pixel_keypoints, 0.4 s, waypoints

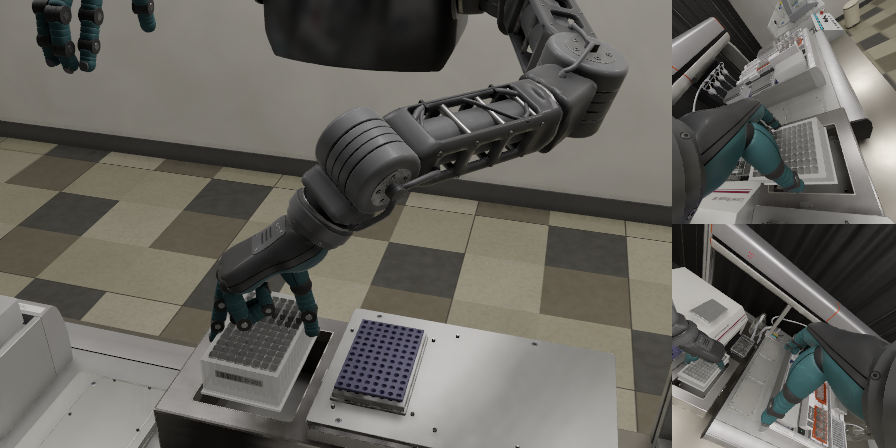R -208 -176 706, 1 85 52, -30 50 -81, 96, tips 15 -12 123, 21 106 124, 4 106 125, -13 107 122. L -76 107 773, 1 86 51, 100 -5 7, 59, tips 15 4 125, 15 -96 127, 6 -45 62, -10 -43 56. Base. Camera 1604, -1 -85 -52

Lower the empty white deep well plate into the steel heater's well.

R258088500 L417505510456648507395654508t500483502i500516502m500500500r500500500 B500500500
